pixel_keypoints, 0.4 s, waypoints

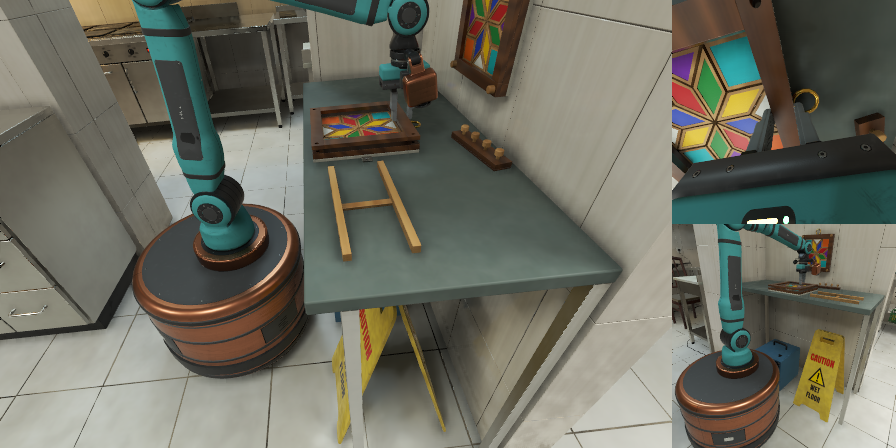R 169 -282 848, 7 78 63, 99 -10 2, 29. Camera 1232, -6 -77 -63

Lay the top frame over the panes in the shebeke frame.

R568267505560341505568340505
